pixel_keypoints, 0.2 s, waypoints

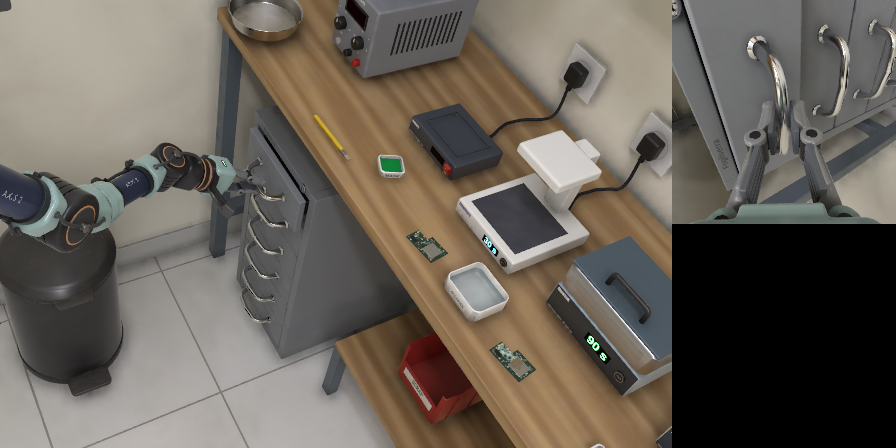R -170 -84 1582, 65 9 75, -59 69 42, 11. Camera 1199, 16 -64 -75

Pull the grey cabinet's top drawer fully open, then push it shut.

R382424505429431506424442503
